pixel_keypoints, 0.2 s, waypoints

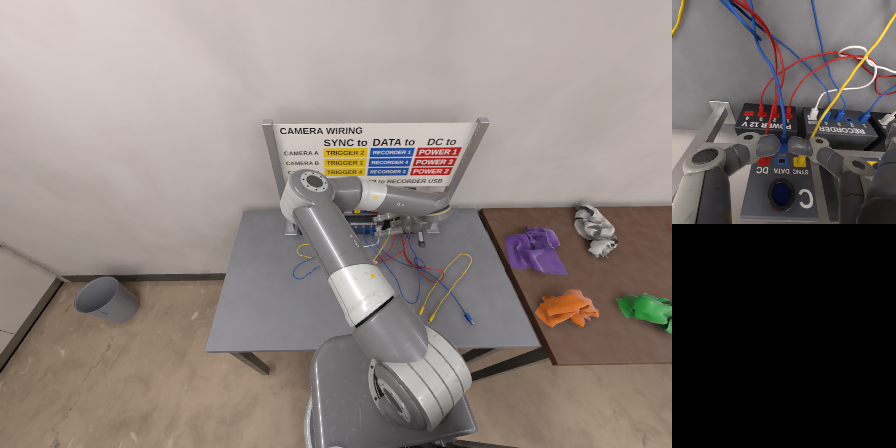R 280 10 1013, -2 22 98, -100 3 -3, 8, tips 0 -17 158, 30 126 155, 0 15 160, -30 126 155. Base. Camera 984, 0 -62 -79

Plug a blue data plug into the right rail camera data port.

R575489521568499518564499519t500510493i500500500m500484490r500499501 B500500500
